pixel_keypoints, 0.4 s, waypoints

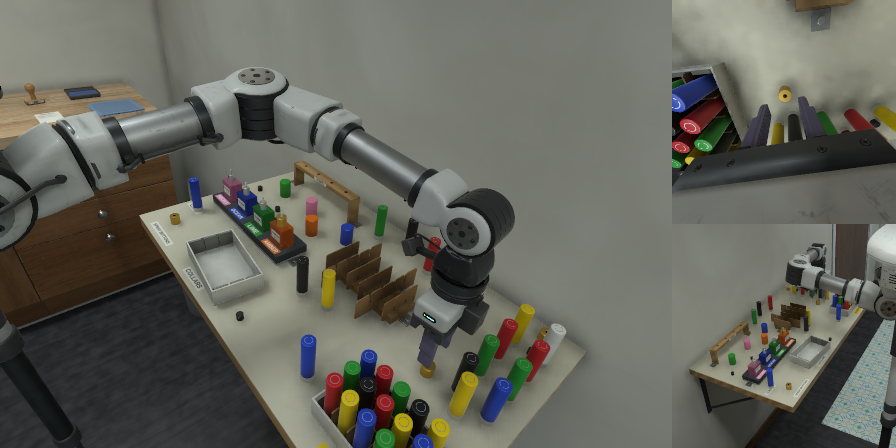R 146 182 563, -7 82 56, 69 -37 62, 39. Base. Camera 521, 7 -82 -56

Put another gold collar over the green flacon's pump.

R609628552580726547601692544 B500500500
